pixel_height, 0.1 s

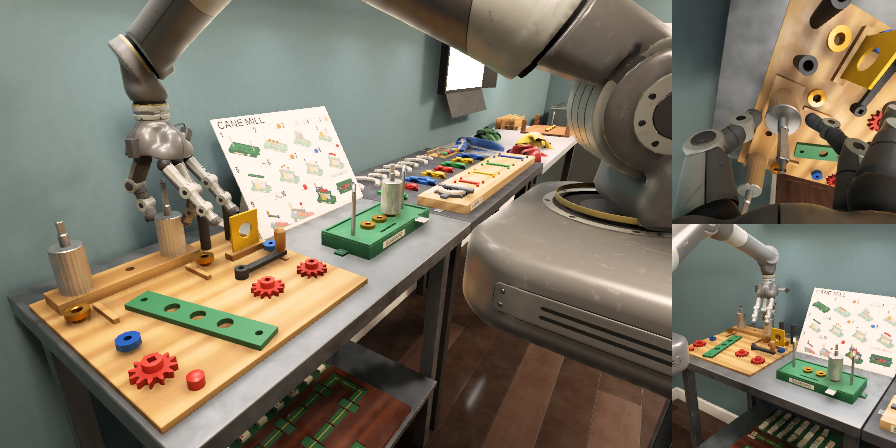R -325 267 728, 0 100 0, 95 0 -30, 59, tips 0 -43 176, 30 124 157, 0 40 178, -30 124 157. Base. Camera 384, 0 37 93, 100 0 0

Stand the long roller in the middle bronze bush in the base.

R168215110500500500501t500499499i500500500m500500500r500499501 B500500500
